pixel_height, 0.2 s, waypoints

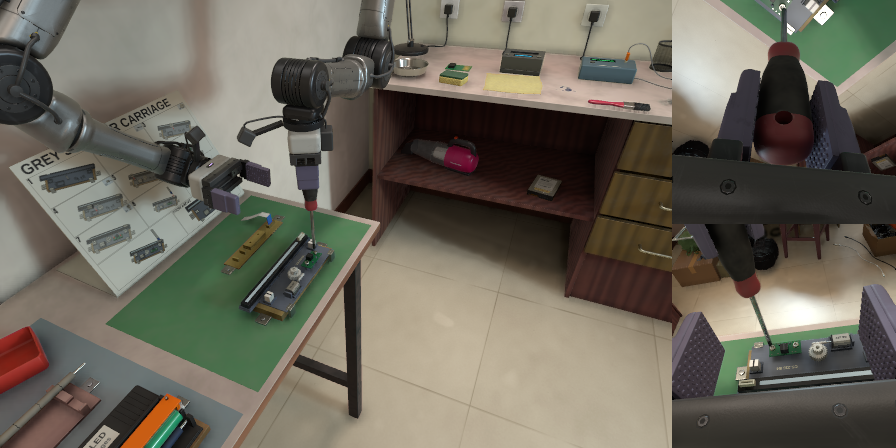R -181 431 699, 90 9 -43, -43 0 -90, 94. L -67 404 694, -1 100 1, -4 -1 100, 32. Base. Camera 621, -2 60 80, 100 4 0

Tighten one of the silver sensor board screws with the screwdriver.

R249189190501500501500 L308177215500479500468 B500500500
